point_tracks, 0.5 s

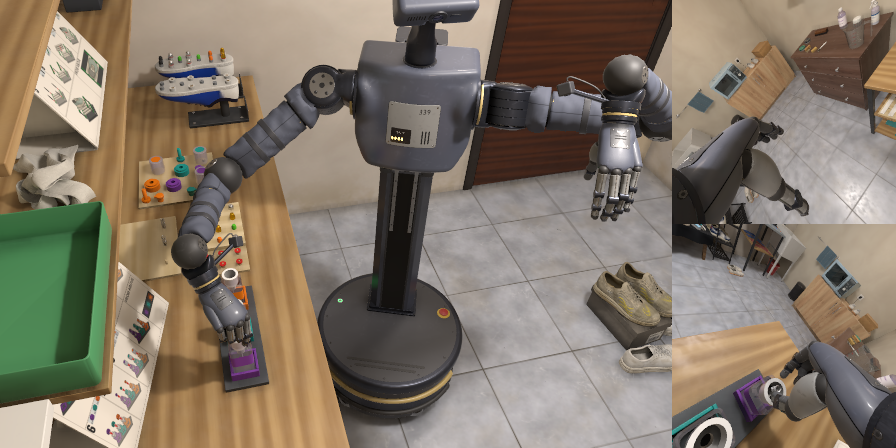R -212 245 1285, 3 76 65, 69 45 -56, 12, tips 15 28 123, 15 67 125, 7 44 68, -10 41 62, -22 40 56. L 493 -58 1123, -1 74 68, 15 -67 73, 96, tips 15 12 123, 21 -106 124, 4 -106 125, -13 -107 122, -28 -104 102. Base. Camera 1184, 1 -74 -68
0: (229.8, 297.7, 1.207)
1: (233.4, 330.9, 1.294)
2: (242.3, 339.1, 1.275)
3: (0.015, 0.028, 0.123)
4: (0.015, 0.067, 0.125)
5: (0.007, 0.044, 0.068)
6: (-0.010, 0.041, 0.062)
7: (-0.022, 0.040, 0.056)
10: (613.4, 140.5, 1.042)
11: (587.7, 174.2, 1.165)
12: (598.1, 212.6, 1.081)
13: (0.015, 0.012, 0.123)
14: (0.021, -0.106, 0.124)
15: (0.004, -0.106, 0.125)
16: (-0.013, -0.107, 0.122)
17: (-0.028, -0.104, 0.102)
base: (0.000, 0.000, 0.000)

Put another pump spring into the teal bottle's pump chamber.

0: (227.8, 286.9, 1.185)
1: (232.0, 321.8, 1.271)
2: (240.3, 329.4, 1.254)
3: (0.015, 0.029, 0.125)
4: (0.015, 0.065, 0.125)
5: (0.007, 0.043, 0.072)
6: (-0.010, 0.041, 0.065)
7: (-0.021, 0.040, 0.058)
10: (613.3, 140.4, 1.042)
11: (587.6, 174.1, 1.165)
12: (597.9, 212.4, 1.081)
